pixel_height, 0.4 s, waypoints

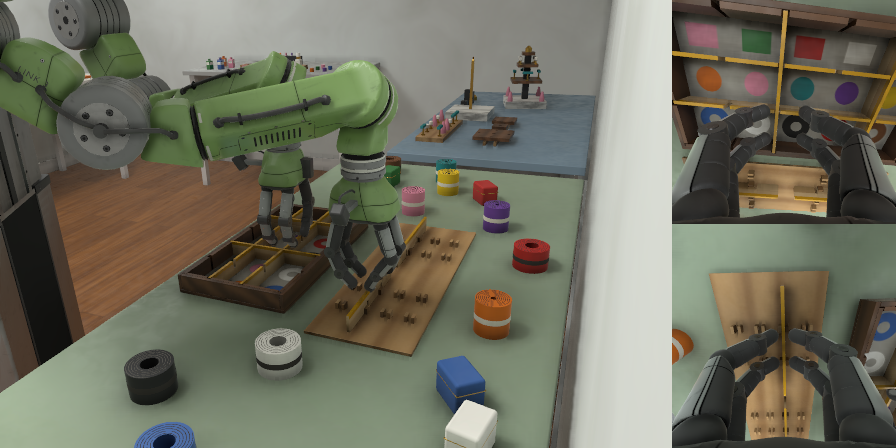R 29 379 734, 0 100 0, -92 0 40, 10, tips 19 -13 146, 18 13 146, -18 13 146, -18 -14 146. L -94 380 898, 0 100 0, 33 0 94, 31, tips 18 24 146, 18 -23 146, -18 -23 146, -18 24 146. Base. Camera 439, -1 38 93, 100 3 0

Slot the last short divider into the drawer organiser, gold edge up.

R365274060500500500501t500501500i500499500m500500500r500500500 L332221061500449500501t500500500i500499500m500499501r500501500 B500500500
